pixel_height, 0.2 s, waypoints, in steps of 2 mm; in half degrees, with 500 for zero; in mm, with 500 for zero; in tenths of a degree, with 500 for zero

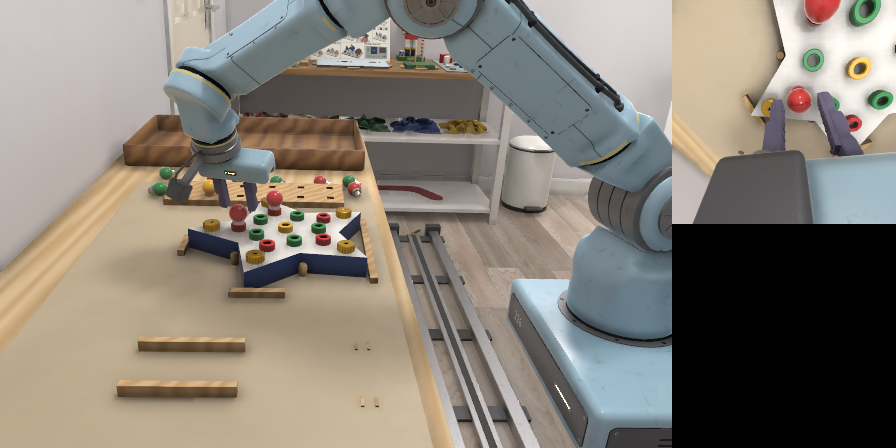R -153 325 870, 8 94 34, 97 1 -25, 33. Base. Camera 1181, 1 38 92, 100 -3 0

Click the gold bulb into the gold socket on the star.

R225180441499500500500
